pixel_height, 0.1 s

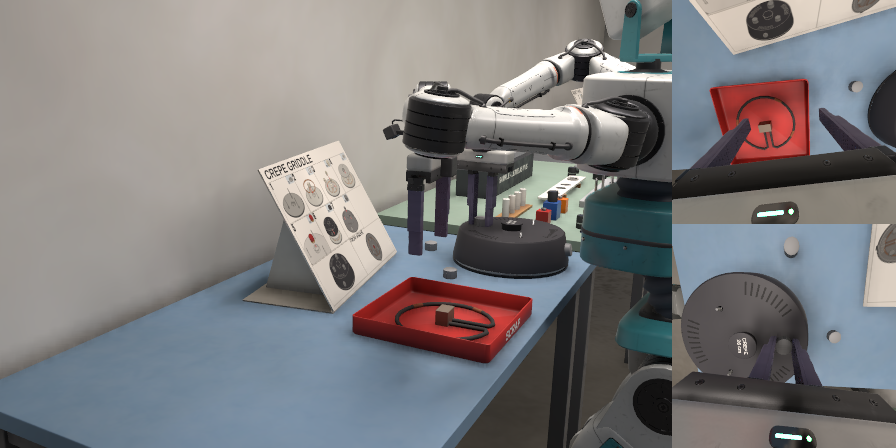R 337 410 1644, 0 100 0, -82 0 58, 29. L 173 364 1309, 0 100 0, 45 0 89, 128. Base. Camera 502, 0 25 97, 100 0 0

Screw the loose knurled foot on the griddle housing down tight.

R480219091500501500516 L428238138 B500500500
